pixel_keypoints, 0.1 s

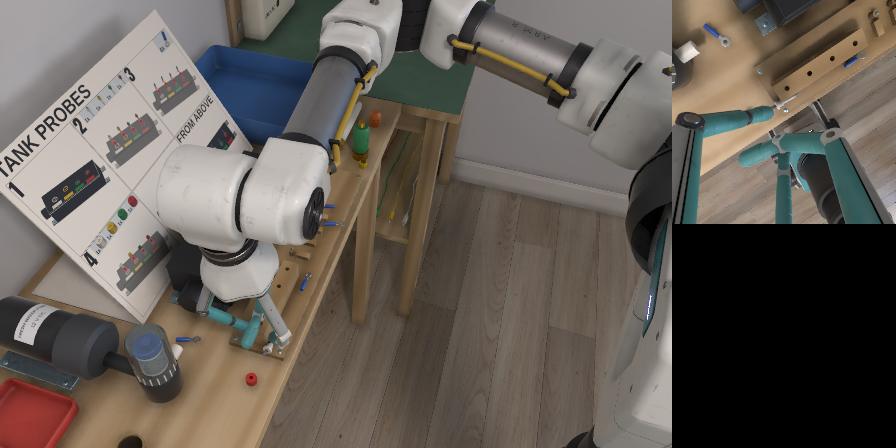R -94 132 770, 7 55 83, 98 -18 4, 40, tips 0 -20 200, -35 -20 162, -17 10 200. Base. Camera 741, 1 -68 -73

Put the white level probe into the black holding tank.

R410584500403656500452642500t500500500i498499492m500500500 B500500500
